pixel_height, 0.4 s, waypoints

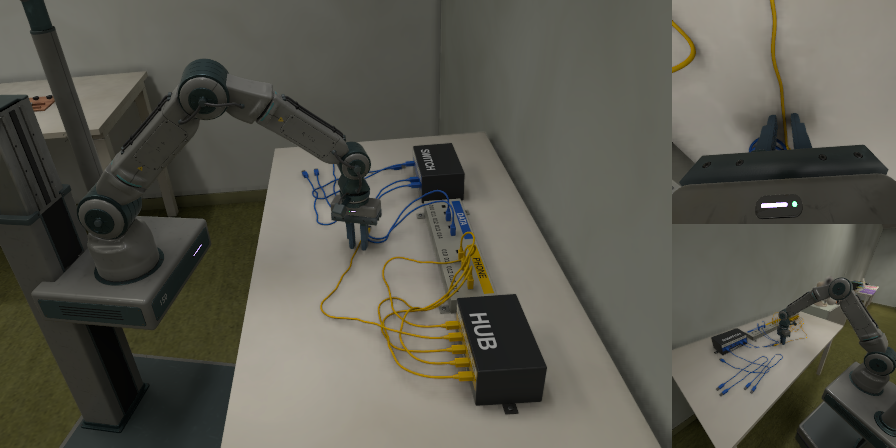R -11 804 1161, 0 100 -1, -94 0 33, 20. Base. Camera 816, -4 54 84, 100 8 0

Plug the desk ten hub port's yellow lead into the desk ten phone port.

R357243011500500500480 B500500500
